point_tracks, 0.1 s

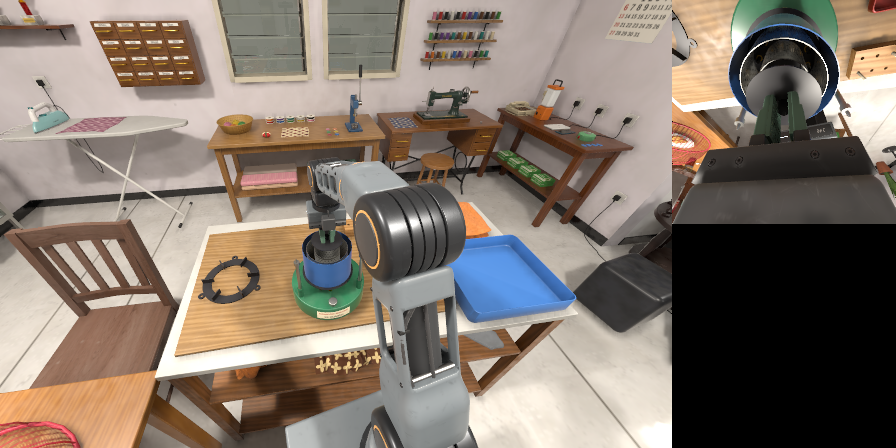R -25 31 711, 0 77 64, 98 -11 14, 13. Base. Camera 744, 0 -76 -64
0: (324.9, 198.0, 0.634)
1: (319.8, 234.9, 0.708)
2: (331.8, 233.5, 0.713)
base: (0.000, 0.000, 0.000)

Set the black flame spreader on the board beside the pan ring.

0: (324.8, 196.4, 0.631)
1: (320.2, 233.6, 0.705)
2: (331.2, 232.3, 0.710)
